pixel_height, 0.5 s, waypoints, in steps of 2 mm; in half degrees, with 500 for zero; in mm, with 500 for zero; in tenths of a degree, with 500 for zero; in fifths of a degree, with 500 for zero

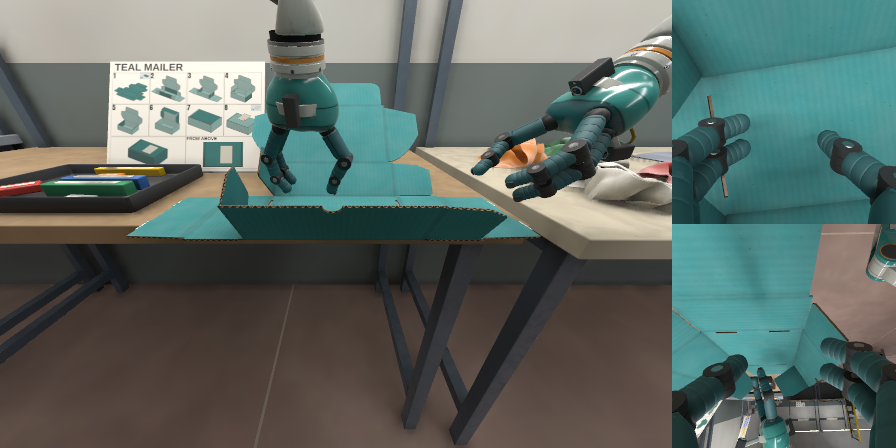R 217 80 289, -73 68 -2, 3 1 -100, 58, tips 0 -38 145, 12 37 147, -12 37 147. L -42 109 344, 0 96 28, 98 6 -20, 54, tips 0 36 146, 12 -35 146, -12 -35 147. Base. Head 0 28. Camera 962, 0 47 88, 100 0 0

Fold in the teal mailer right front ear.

R516208425505494506501t500499500i500501500m500501500 L310208403501500499501t500500500i500500500m500500500 B500500500
